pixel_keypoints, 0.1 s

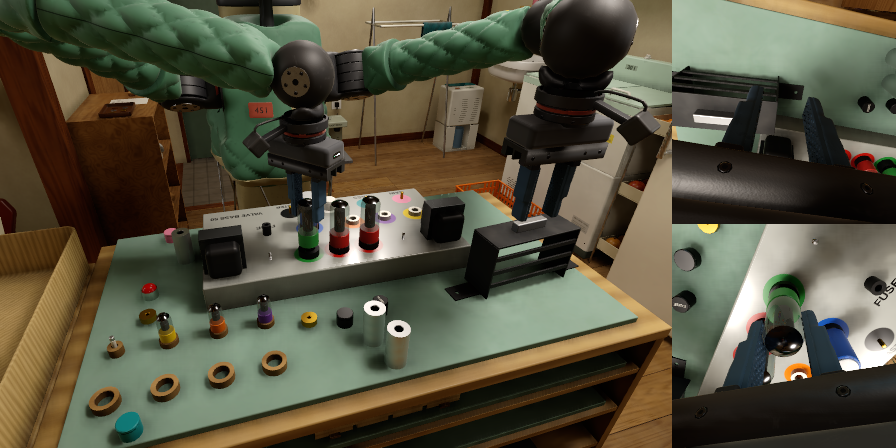R -46 -22 665, 0 86 51, -83 -28 47, 31. L 263 -21 543, 0 86 51, -97 12 -22, 36. Base. Camera 470, 0 -86 -51

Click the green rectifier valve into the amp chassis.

R468380509481491513461481504 L723340500 B500500500
